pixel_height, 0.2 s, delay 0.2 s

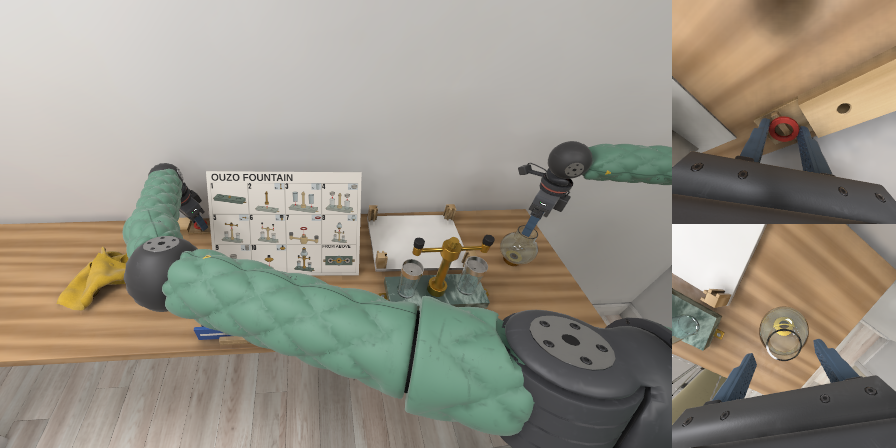R 567 655 695, 0 100 0, 66 0 75, 80. L -427 788 810, 15 97 17, -76 0 65, 40. Base. Camera 816, 2 69 72, 100 -2 0

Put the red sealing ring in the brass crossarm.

R532222160 L195212073500500500499
